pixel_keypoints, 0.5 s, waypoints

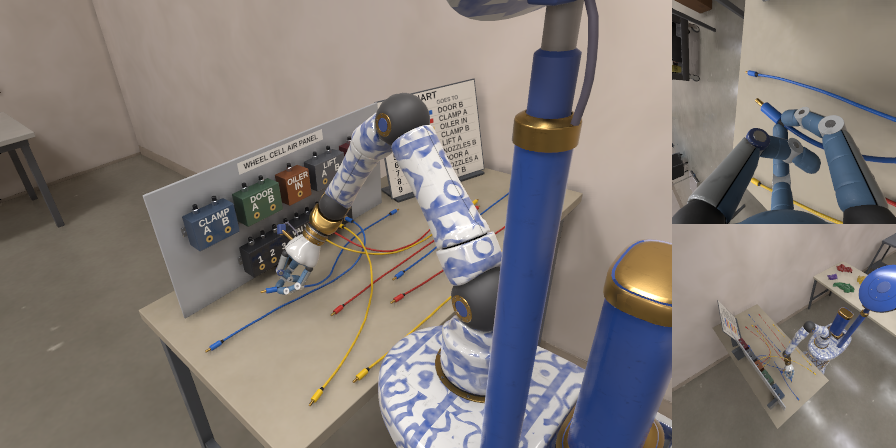R -138 157 1152, -54 81 22, 77 37 53, 15, tips 0 28 102, 9 0 143, -9 0 143. Base. Camera 814, -9 -85 -51

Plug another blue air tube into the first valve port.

R472535486444575527450581513t500500500i486499492m514500492
